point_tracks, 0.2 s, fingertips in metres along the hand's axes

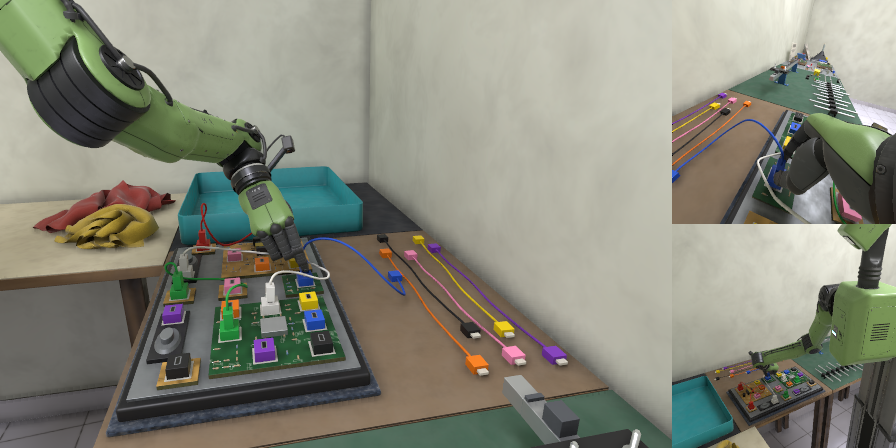R -56 58 713, 39 85 35, 21 29 -93, 5, tips 14 33 124, 16 61 125, 7 45 63, -10 43 56. Base. Camera 359, -1 -95 -32
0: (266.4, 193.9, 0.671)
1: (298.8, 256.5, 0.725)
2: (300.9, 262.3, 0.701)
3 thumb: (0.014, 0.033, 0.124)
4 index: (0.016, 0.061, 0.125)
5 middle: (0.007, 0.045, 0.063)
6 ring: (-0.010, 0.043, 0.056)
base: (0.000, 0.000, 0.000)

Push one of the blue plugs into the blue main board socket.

0: (267.9, 196.2, 0.676)
1: (299.4, 260.1, 0.725)
2: (300.6, 264.7, 0.706)
3 thumb: (0.017, 0.065, 0.110)
4 index: (0.021, 0.031, 0.110)
6 ring: (-0.010, 0.042, 0.056)
